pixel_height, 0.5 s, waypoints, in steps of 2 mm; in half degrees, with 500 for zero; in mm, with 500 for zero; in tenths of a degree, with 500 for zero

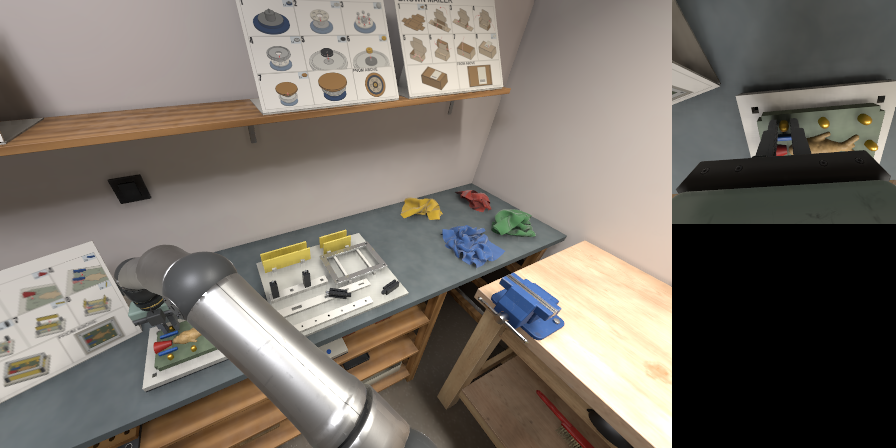R -474 691 428, 0 100 0, 91 0 41, 18. Base. Camera 1604, 0 60 80, 100 0 0

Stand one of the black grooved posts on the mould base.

R169324461499501500502 B500500500
